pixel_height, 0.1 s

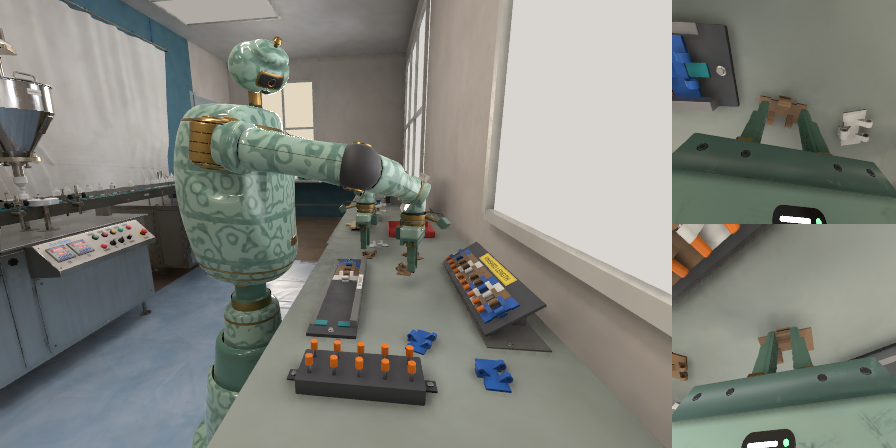R 211 307 840, 2 100 1, -42 1 -91, 19. L 104 320 1118, 0 100 0, 32 0 95, 42. Base. Camera 365, 0 21 98, 100 2 0

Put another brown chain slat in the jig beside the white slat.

R393266058500544502494 L364243044 B500500500
